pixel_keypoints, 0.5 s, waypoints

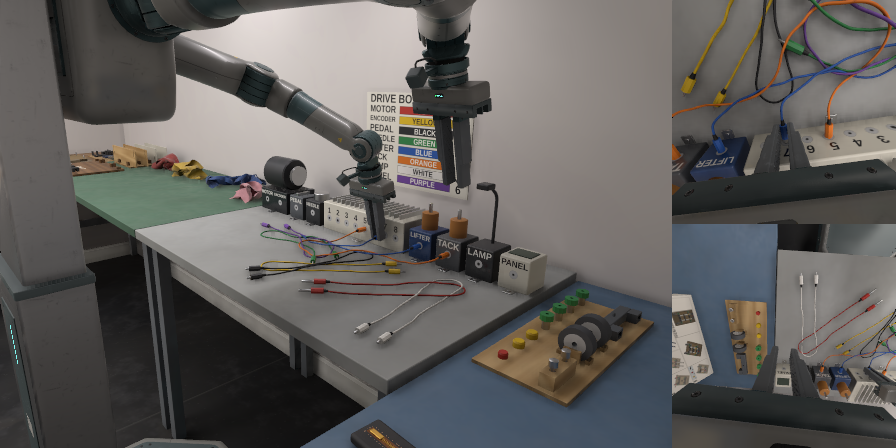R 212 -80 864, 18 89 41, -60 -23 77, 22. L 118 30 1371, 16 89 42, -67 -22 71, 13. Base. Camera 460, 0 -96 -28

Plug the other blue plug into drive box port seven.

R613331500 L537456504541513503547516507 B500500500
